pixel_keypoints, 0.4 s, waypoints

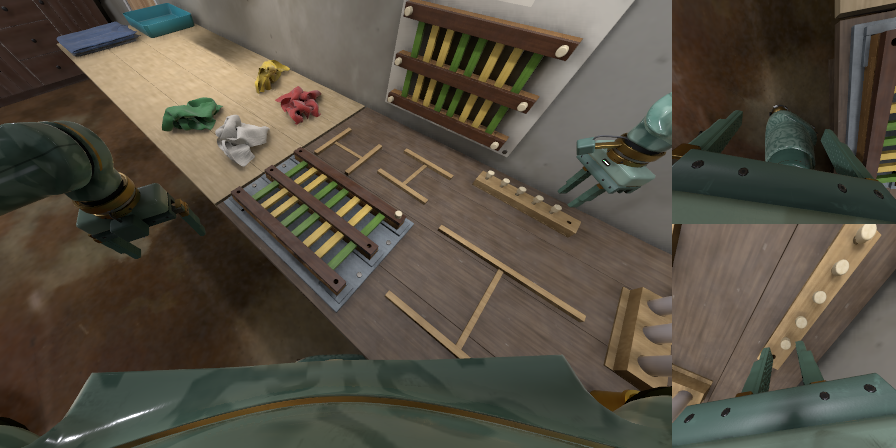R 574 -69 547, -1 54 84, -3 -84 54, 33. L -333 32 444, 0 54 84, 91 -35 23, 110. Base. Camera 519, 0 -54 -84

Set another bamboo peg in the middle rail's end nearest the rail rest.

R782406527737474524724449522 L283467501 B500500500
